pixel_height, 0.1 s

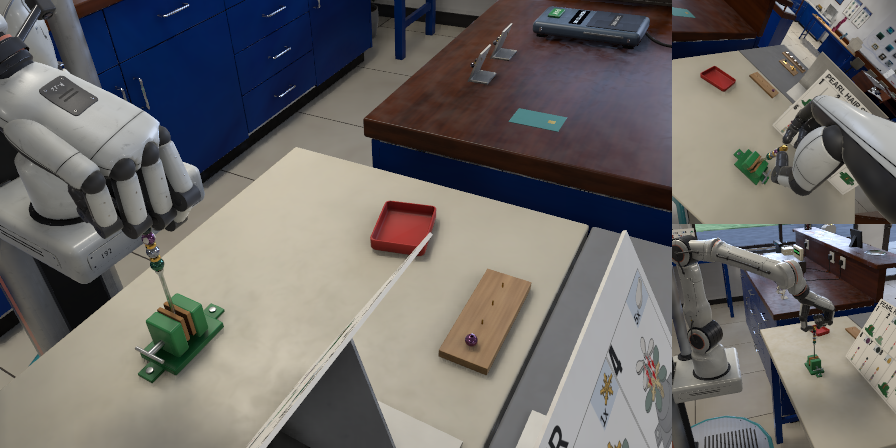R -238 392 519, -1 100 2, 95 1 -32, 7, tips 24 47 154, 25 87 157, 9 61 105, -14 57 93, -30 55 84. Camera 579, -5 61 79, 100 8 0

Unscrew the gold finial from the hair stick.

R141227188498528500501t500500500i500499500m500500500r500500500l500500500
